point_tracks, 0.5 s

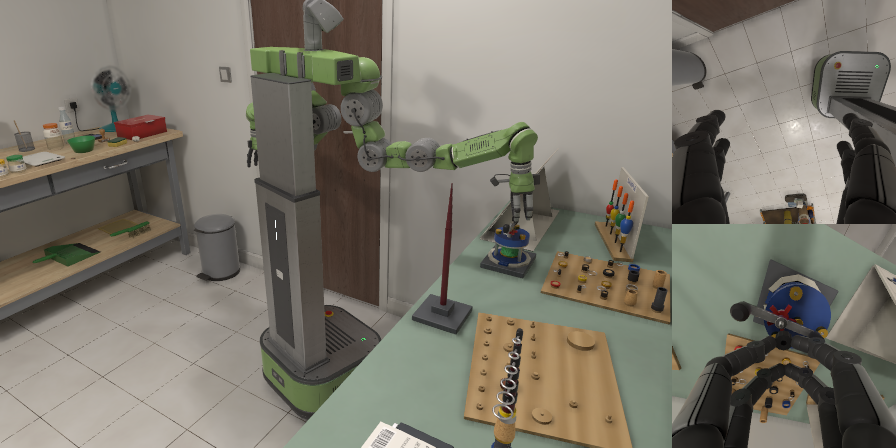R 586 -25 1563, 16 91 39, 19 -41 89, 15, tips 18 -15 146, 18 15 146, -18 6 146, -18 -5 146. L -349 -260 2286, 3 91 41, 61 31 -73, 126, tips 18 74 147, 18 -74 147, -18 -74 147, -18 74 147. Base. Camera 820, -3 -91 -41
0: (520.2, 179.1, 1.517)
1: (521.6, 217.2, 1.548)
2: (520.0, 212.8, 1.579)
3: (0.018, -0.015, 0.146)
4: (0.018, 0.015, 0.146)
5: (-0.018, 0.006, 0.146)
6: (-0.018, -0.005, 0.146)
10: (256.9, 141.1, 2.237)
11: (267.4, 170.3, 2.233)
12: (251.5, 163.1, 2.339)
13: (0.018, 0.074, 0.147)
14: (0.018, -0.074, 0.147)
15: (-0.018, -0.074, 0.147)
16: (-0.018, 0.074, 0.147)
base: (0.000, 0.000, 0.000)

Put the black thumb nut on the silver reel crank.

0: (518.0, 180.6, 1.518)
1: (519.2, 217.6, 1.556)
2: (518.3, 215.1, 1.574)
3: (0.018, -0.007, 0.143)
4: (0.018, 0.004, 0.142)
5: (-0.018, -0.007, 0.140)
6: (-0.018, 0.008, 0.140)
10: (257.0, 141.1, 2.236)
11: (267.5, 170.2, 2.233)
12: (251.6, 163.0, 2.339)
